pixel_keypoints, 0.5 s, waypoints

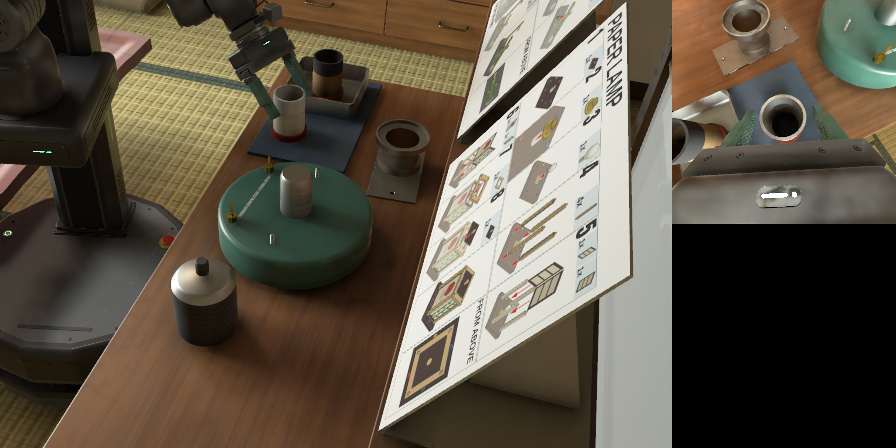R -83 -219 1371, 49 84 23, -60 52 -61, 82. Camera 849, 5 -73 -68

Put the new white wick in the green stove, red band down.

R418226500465304492442328508
